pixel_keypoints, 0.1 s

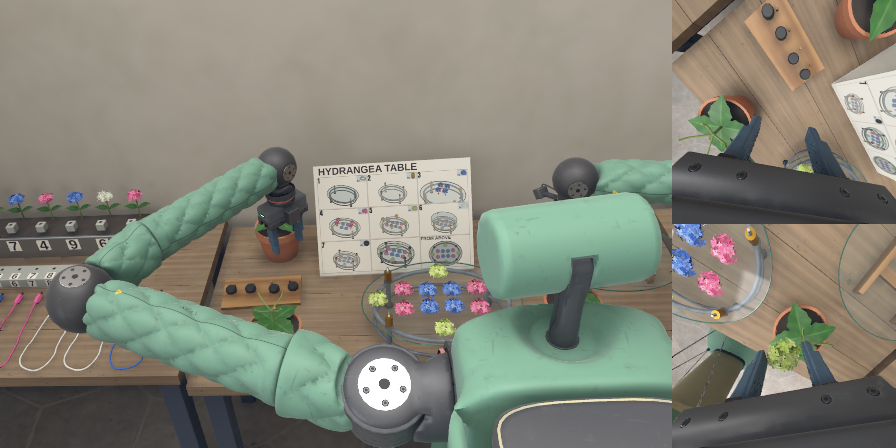R 496 78 1420, 8 80 59, 73 -45 52, 47. L -115 42 1540, 7 80 59, 74 -44 51, 60. Camera 1168, -7 -80 -59

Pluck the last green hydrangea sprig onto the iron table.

R707491516693565517708545514 L445463500
